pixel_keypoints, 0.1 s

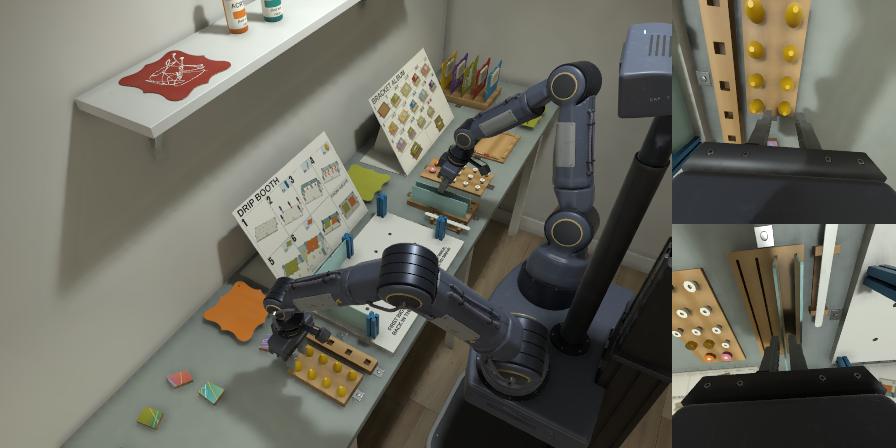R 335 -116 1571, -16 60 78, -55 61 -58, 13. L -95 314 1194, 6 72 69, -54 60 -58, 34. Base. Camera 1097, -6 -72 -69

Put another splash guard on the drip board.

R619409507 L453652500453709500466683500 B500500500
